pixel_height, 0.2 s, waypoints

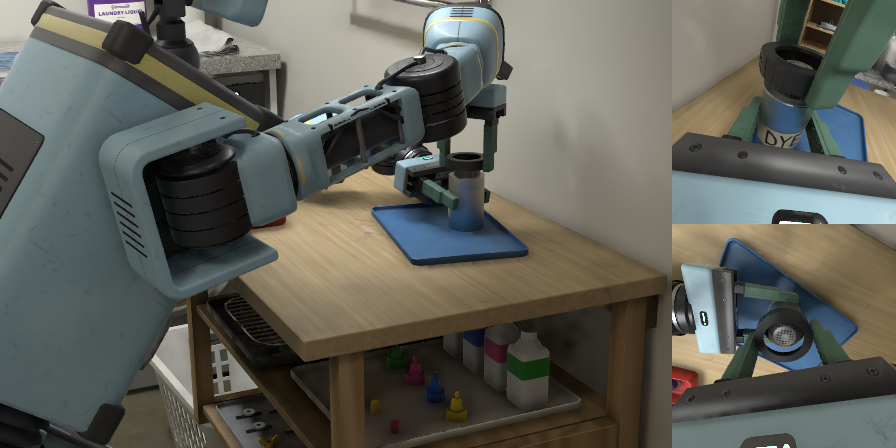R 194 431 1703, 0 100 0, 84 0 -54, 65. L 196 491 1701, 55 20 -81, -83 -1 -56, 55. Base. Camera 543, -1 30 95, 100 2 0

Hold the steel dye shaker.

R466161111500500500490 L466197052500500500490
